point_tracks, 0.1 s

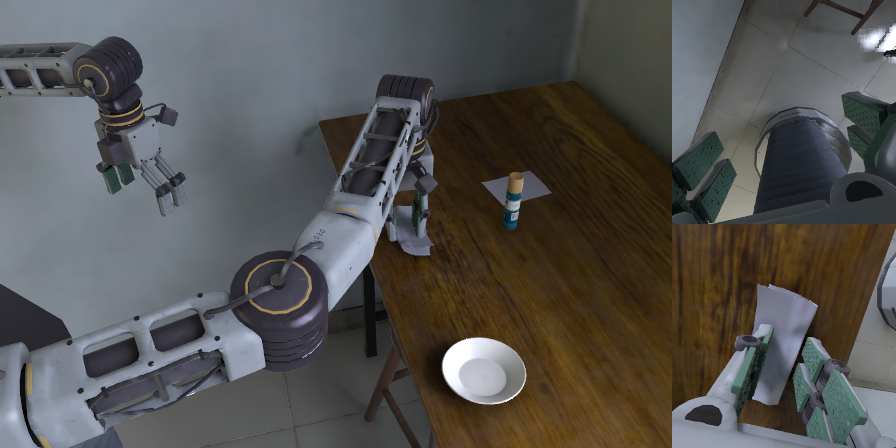R 116 -3 1086, 6 77 63, -99 11 -3, 34. L -314 -45 1066, 6 77 63, 84 31 -45, 112. Camera 719, -6 -77 -63
0: (403.6, 162.5, 1.010)
1: (419.0, 219.6, 1.086)
2: (387.6, 223.1, 1.085)
10: (127.7, 134.1, 0.990)
11: (175.3, 207.7, 1.036)
12: (119.6, 184.7, 1.096)

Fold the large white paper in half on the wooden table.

0: (403.3, 166.2, 1.015)
1: (418.8, 222.7, 1.091)
2: (387.5, 226.2, 1.090)
10: (127.5, 134.1, 0.990)
11: (175.2, 207.7, 1.036)
12: (119.6, 184.8, 1.096)
